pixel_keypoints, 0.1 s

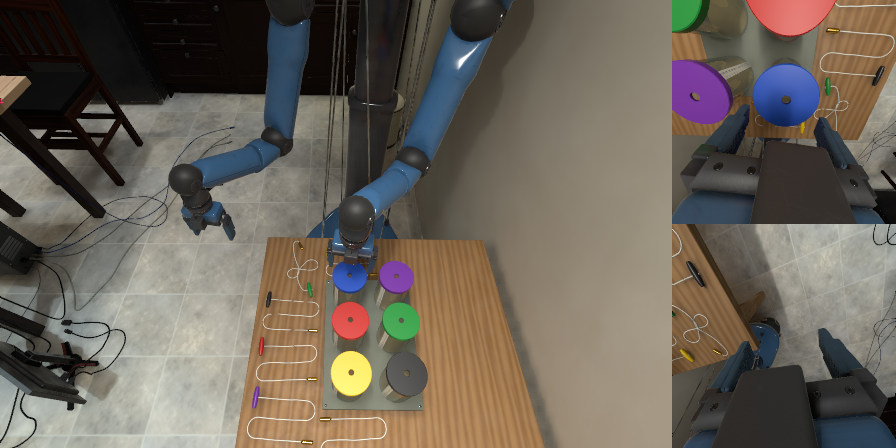R -355 24 933, -1 57 82, -99 -14 8, 94. L 40 105 852, -1 57 82, -99 -14 8, 94. Camera 1748, 1 -57 -82

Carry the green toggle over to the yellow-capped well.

R365473500 L516521500
